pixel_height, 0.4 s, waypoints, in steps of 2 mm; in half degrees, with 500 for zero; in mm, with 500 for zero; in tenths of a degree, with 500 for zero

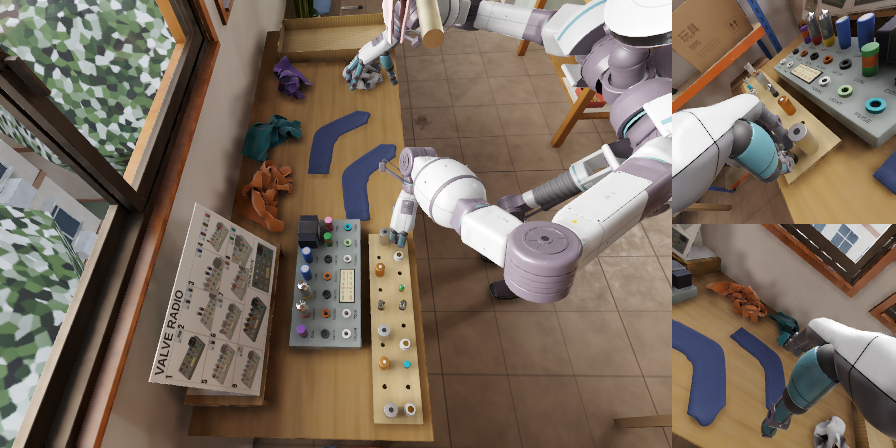R 66 816 1033, 0 100 0, -100 0 -4, 119, tips 21 -14 152, 30 130 154, 6 130 155. L 124 1009 547, 0 100 0, 22 0 98, 11, tips 22 -40 153, 33 -72 154, 9 -71 154. Base. Camera 1867, -6 86 51, 100 7 0

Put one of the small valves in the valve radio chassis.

R372082526i500500500m500500500 L398231439500500500489t500492498i500503499m500504498 B500500500
